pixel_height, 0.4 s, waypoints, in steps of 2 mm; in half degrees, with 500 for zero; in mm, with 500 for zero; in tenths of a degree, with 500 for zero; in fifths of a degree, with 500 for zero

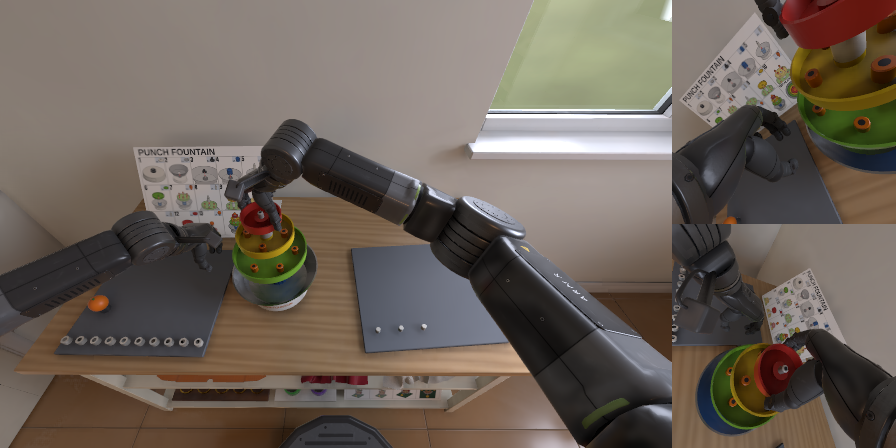R -163 419 426, 0 100 0, -79 -1 61, 83, tips 15 -1 125, 24 98 125, 6 97 125, -10 42 56, -22 42 51. L -304 539 400, 0 100 0, 0 0 -100, 38, tips 15 -20 124, 24 -73 125, 6 -73 126, -10 -40 66, -21 -40 59. Base. Head 0 46. Camera 1461, 0 72 69, 100 0 0

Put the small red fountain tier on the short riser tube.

R261215521500500500506t500497500i500503500m500504500r500500500l501499500 L211257461500500500500t500500500r500500500l500500500 B500500500
